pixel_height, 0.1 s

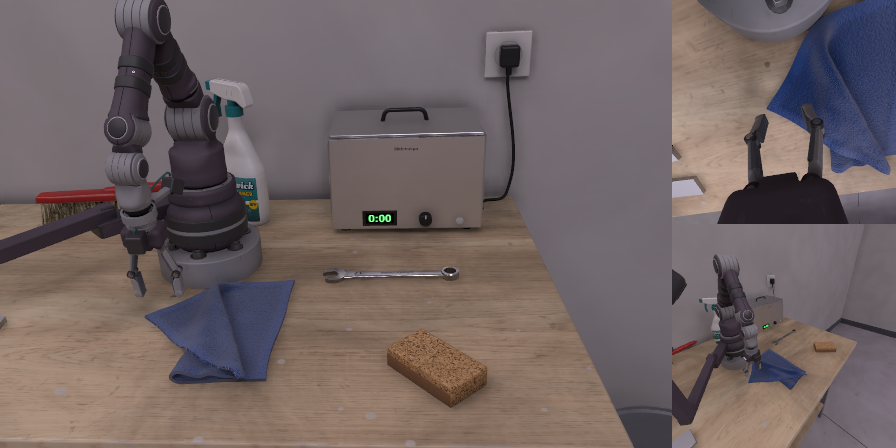R -272 440 783, 1 99 15, 100 0 -7, 44. Camera 497, -2 41 91, 100 5 0

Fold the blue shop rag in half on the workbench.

R158286055500500500500
